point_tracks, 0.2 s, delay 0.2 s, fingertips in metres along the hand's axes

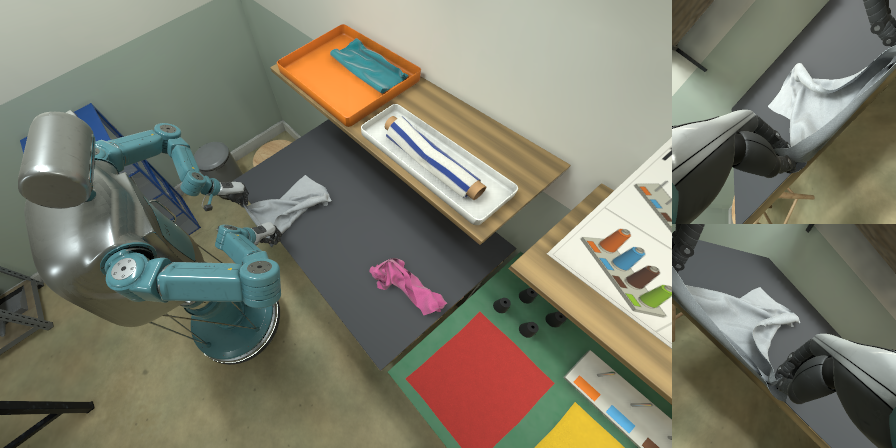R -238 64 1168, 13 49 86, 74 -63 25, 0, tips 13 50 120, 22 51 124, 3 54 125. L -375 -88 1277, 13 49 86, -84 51 -16, 0, tips 14 -43 124, 22 -54 126, 4 -48 126. Base. Camera 1073, -13 -49 -86
0: (259.8, 224.5, 1.065)
1: (268.6, 242.2, 1.166)
2: (272.9, 238.7, 1.171)
3 thumb: (0.013, 0.050, 0.120)
4 index: (0.022, 0.051, 0.124)
5 middle: (0.003, 0.054, 0.125)
10: (230.0, 183.5, 1.174)
11: (240.2, 202.5, 1.276)
12: (244.6, 200.1, 1.279)
13 thumb: (0.014, -0.043, 0.124)
14 index: (0.022, -0.054, 0.126)
15 middle: (0.004, -0.048, 0.126)
base: (0.000, 0.000, 0.000)

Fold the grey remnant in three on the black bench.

0: (263.9, 227.1, 1.066)
1: (272.3, 244.5, 1.167)
2: (276.5, 241.0, 1.172)
3 thumb: (0.019, 0.073, 0.107)
4 index: (0.019, 0.033, 0.114)
5 middle: (0.005, 0.043, 0.119)
10: (232.6, 185.9, 1.174)
11: (242.6, 204.7, 1.275)
12: (247.1, 202.2, 1.279)
13 thumb: (0.020, -0.079, 0.105)
14 index: (0.019, -0.027, 0.113)
15 middle: (0.005, -0.035, 0.118)
